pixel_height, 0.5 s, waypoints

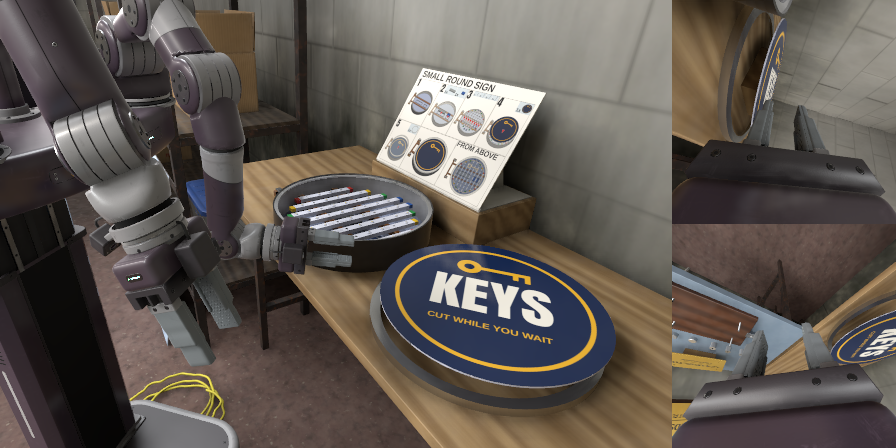R -127 328 360, 36 93 -9, 26 -1 97, 50. L 28 414 687, 100 9 -3, 9 -99 8, 32. Base. Camera 530, 1 46 89, 100 -2 0

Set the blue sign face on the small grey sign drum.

R212333202 L347264106507516489500 B500500500
